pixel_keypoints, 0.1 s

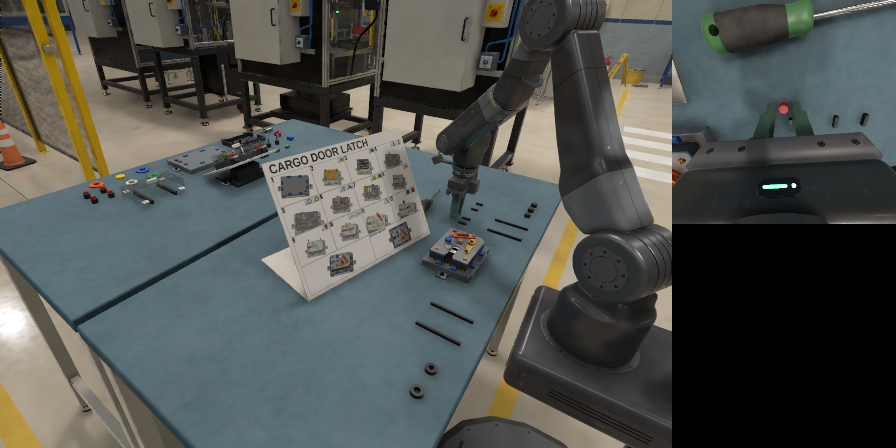R 357 -35 1111, -2 86 52, 60 -40 69, 25. Base. Camera 553, 2 -86 -52

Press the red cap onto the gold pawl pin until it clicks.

R626428501 B500500500
